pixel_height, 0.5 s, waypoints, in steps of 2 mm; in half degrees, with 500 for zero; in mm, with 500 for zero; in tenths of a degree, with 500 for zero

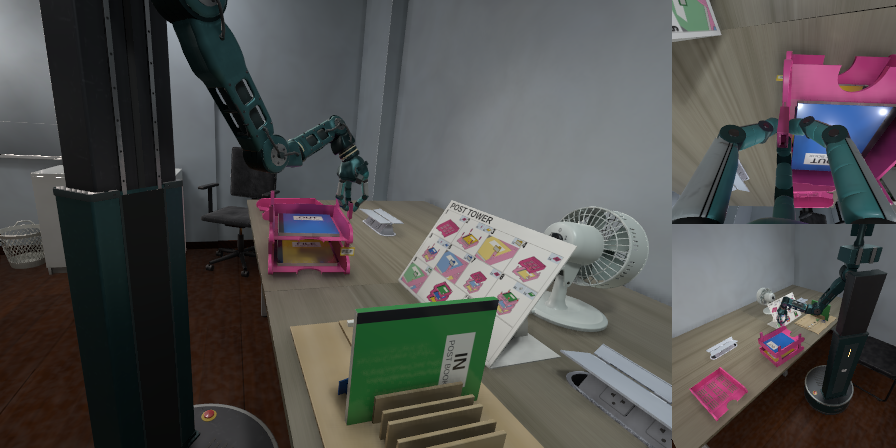R 61 241 1071, 1 99 17, -94 -5 33, 11, tips 0 -14 153, 11 6 151, -13 7 152. Base. Camera 1211, 2 27 96, 100 -7 0

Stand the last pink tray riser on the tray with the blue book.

R349209479500500500489t500515492i489494494m508495496 B500500500
